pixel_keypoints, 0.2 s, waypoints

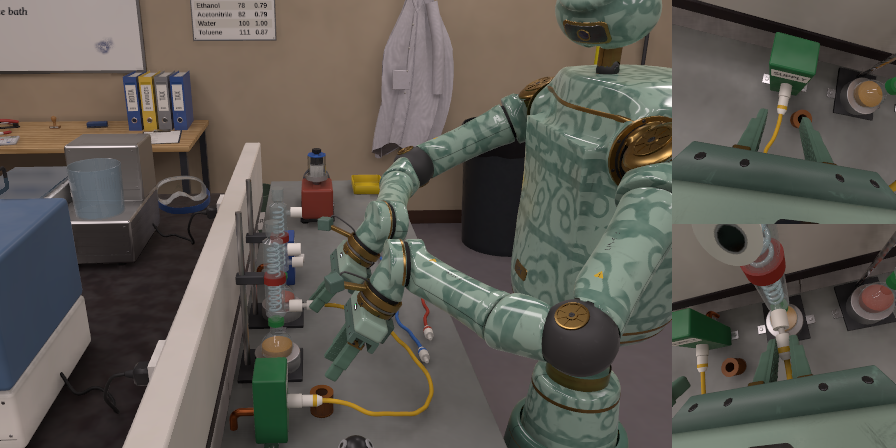R -37 150 1181, -62 74 26, -5 -37 93, 16. L -4 228 1010, -53 80 29, -3 -36 93, 45. Base. Camera 711, 0 -93 -36

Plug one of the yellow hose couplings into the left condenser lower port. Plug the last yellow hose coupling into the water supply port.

R512547500473618506473611494 L538597489498667490499698489 B500500500
